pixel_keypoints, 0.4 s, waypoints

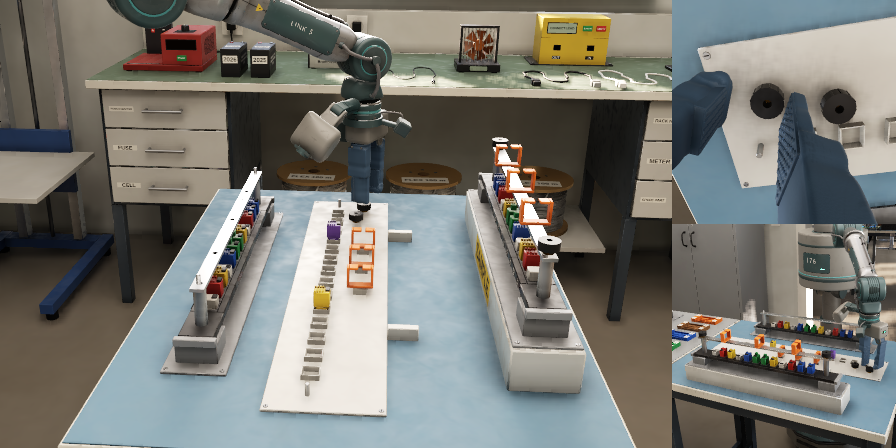R 46 -52 1376, 0 93 38, -49 33 -81, 37. Base. Camera 504, 1 -93 -38

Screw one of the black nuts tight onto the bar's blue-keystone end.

R523360498 B500500500
